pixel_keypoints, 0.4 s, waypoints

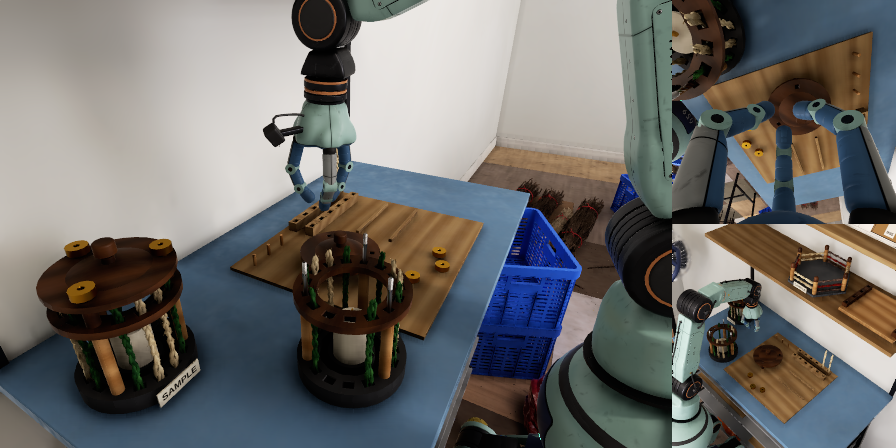R -22 -44 639, -5 87 49, -23 -49 84, 23, tips 0 -20 146, 17 10 146, -17 9 146. Base. Camera 1258, 0 -88 -47

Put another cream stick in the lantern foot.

R490320701487421693488410679t500500500i500500500m500500500 B500500500
